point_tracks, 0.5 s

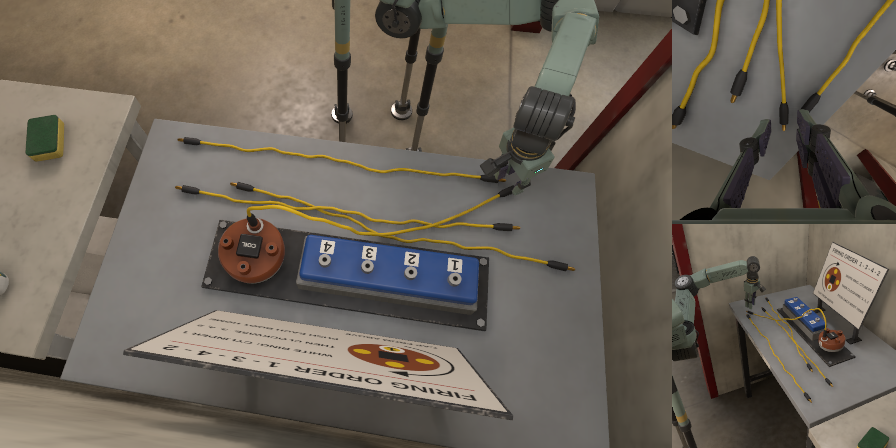R 359 -91 943, 17 32 93, -40 -84 36, 33. Base. Camera 922, -2 -38 -93
0: (524.5, 150.5, 0.831)
1: (518.9, 188.7, 0.933)
2: (505.0, 167.7, 0.952)
base: (0.000, 0.000, 0.000)

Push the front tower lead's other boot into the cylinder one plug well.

0: (518.7, 165.2, 0.868)
1: (514.0, 200.4, 0.971)
2: (500.7, 179.9, 0.990)
